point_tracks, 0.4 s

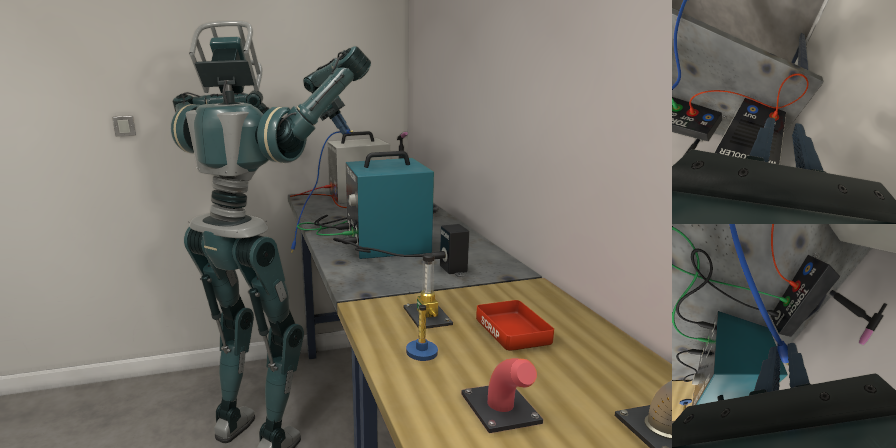R 33 -354 1928, 55 81 18, 50 -50 71, 12. L -253 -359 2246, 43 81 41, -36 -26 89, 26. Base. Camera 1487, -3 -95 -30
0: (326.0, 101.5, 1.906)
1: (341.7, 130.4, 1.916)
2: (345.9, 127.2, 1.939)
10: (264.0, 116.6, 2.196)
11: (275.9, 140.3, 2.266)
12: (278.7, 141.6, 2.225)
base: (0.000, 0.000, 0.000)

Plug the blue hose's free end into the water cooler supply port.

0: (332.6, 109.6, 1.871)
1: (343.9, 140.9, 1.882)
2: (347.1, 139.5, 1.896)
10: (264.0, 116.5, 2.196)
11: (275.9, 140.3, 2.266)
12: (278.7, 141.6, 2.225)
